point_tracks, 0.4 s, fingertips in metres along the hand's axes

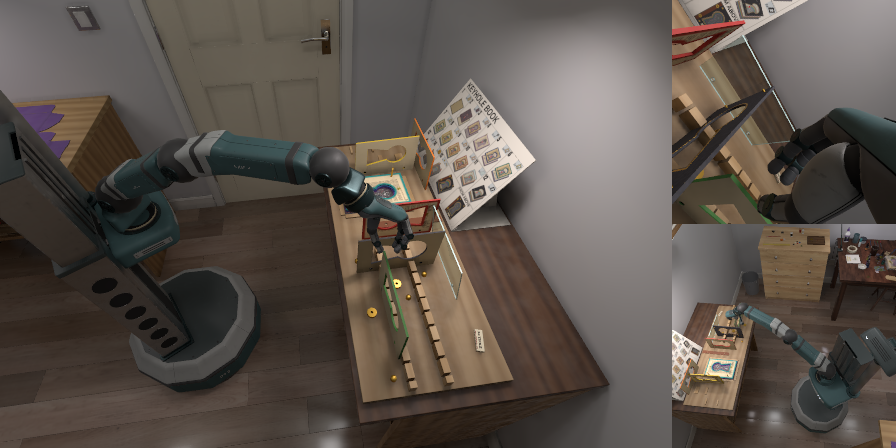R 118 50 741, 9 86 50, 99 -13 4, 20, tips 15 29 125, 24 64 125, 6 64 125. Base. Camera 811, -2 -63 -77
0: (386.6, 197.2, 0.681)
1: (378.6, 246.6, 0.740)
2: (396.3, 244.3, 0.742)
3 thumb: (0.015, 0.029, 0.125)
4 index: (0.024, 0.064, 0.125)
5 middle: (0.006, 0.064, 0.125)
base: (0.000, 0.000, 0.000)

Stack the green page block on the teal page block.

0: (384.8, 210.1, 0.712)
1: (376.8, 256.6, 0.771)
2: (394.6, 254.2, 0.772)
3 thumb: (0.015, 0.028, 0.125)
4 index: (0.024, 0.065, 0.125)
5 middle: (0.006, 0.065, 0.125)
